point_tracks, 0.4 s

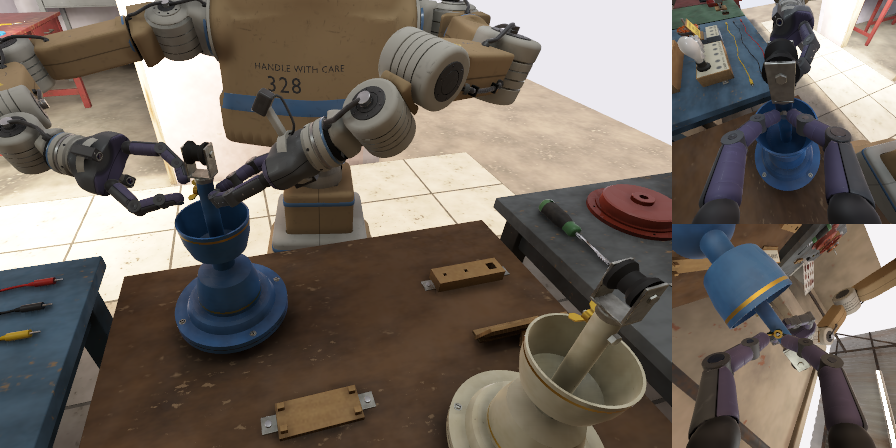R -218 -60 527, 97 23 -7, 24 -94 23, 13, tips 0 -25 146, 0 4 144. L -155 -45 513, -87 30 40, 16 -59 79, 5, tips 0 11 146, 0 -11 146. Base. Camera 1263, 1 -79 -61
0: (99.0, 160.7, 0.536)
1: (174.6, 190.8, 0.524)
2: (182.5, 169.2, 0.531)
3: (0.000, -0.025, 0.146)
4: (0.000, 0.004, 0.144)
10: (293.5, 157.2, 0.466)
11: (224.3, 185.1, 0.523)
12: (217.0, 194.7, 0.503)
13: (0.000, 0.011, 0.146)
14: (0.000, -0.011, 0.146)
base: (0.000, 0.000, 0.000)

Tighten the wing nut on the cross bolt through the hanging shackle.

0: (106.0, 164.8, 0.540)
1: (179.1, 188.3, 0.518)
2: (191.1, 179.8, 0.547)
3: (0.000, -0.026, 0.146)
10: (293.5, 157.0, 0.466)
11: (223.6, 185.9, 0.521)
12: (217.8, 193.6, 0.505)
13: (0.000, 0.001, 0.142)
14: (0.000, 0.004, 0.140)
